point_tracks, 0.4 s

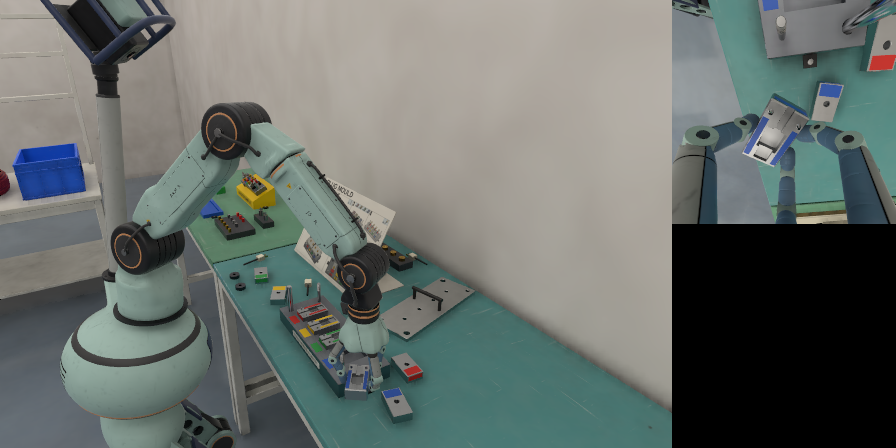R 57 310 916, 3 92 39, 99 3 -15, 38, tips 0 -39 147, 16 14 143, -15 14 143. Base. Camera 765, -2 -92 -39
0: (362.9, 327.5, 0.870)
1: (348.8, 376.2, 0.921)
2: (377.7, 378.6, 0.912)
3: (0.000, -0.039, 0.147)
4: (0.016, 0.014, 0.143)
5: (-0.015, 0.014, 0.143)
base: (0.000, 0.000, 0.000)

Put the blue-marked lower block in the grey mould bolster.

0: (357.0, 297.0, 0.905)
1: (348.1, 349.8, 0.942)
2: (366.0, 343.3, 0.960)
3: (0.000, -0.009, 0.136)
4: (0.017, -0.006, 0.138)
5: (-0.015, -0.006, 0.137)
